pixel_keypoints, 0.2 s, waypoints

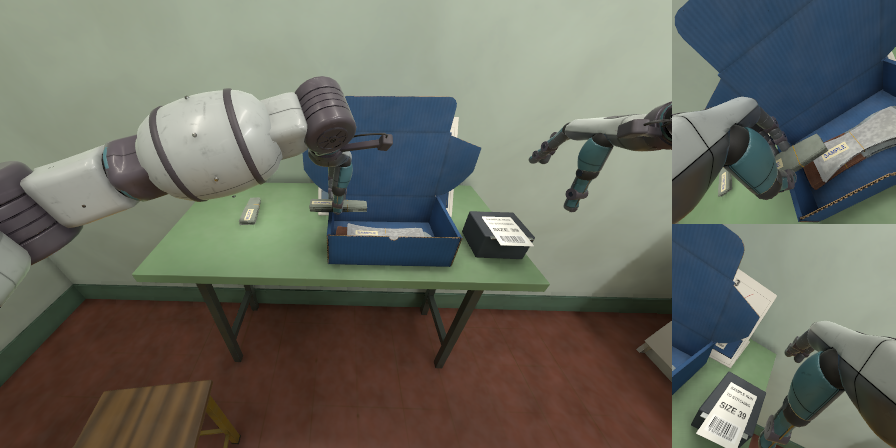R 461 -97 541, 1 61 79, 4 -79 61, 119, tips 21 -14 152, 30 130 154, 6 130 154. L 5 -55 617, -1 80 60, -4 60 -80, 29, tips 21 -34 152, 30 -82 154, 6 -84 153. Base. Head 2 37. Camera 1253, 0 -80 -60

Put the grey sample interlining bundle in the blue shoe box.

R762353499733466499701399499t500500500i500500500m500500500 L527389505523466515522455496t503477493i500515495m500507497 B500500500
